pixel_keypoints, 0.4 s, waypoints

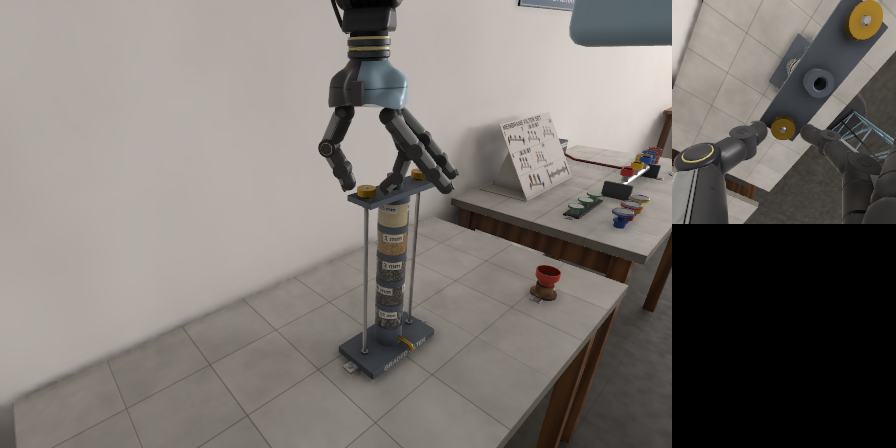R 50 -72 604, 2 91 42, 95 11 -30, 39, tips 0 -32 176, 30 125 157, 0 30 178, -30 122 159. Base. Camera 568, -2 -91 -42

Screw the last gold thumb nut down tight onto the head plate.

R531321504512437489548436519t500500500i500500500m500500500r500503497 B500500500
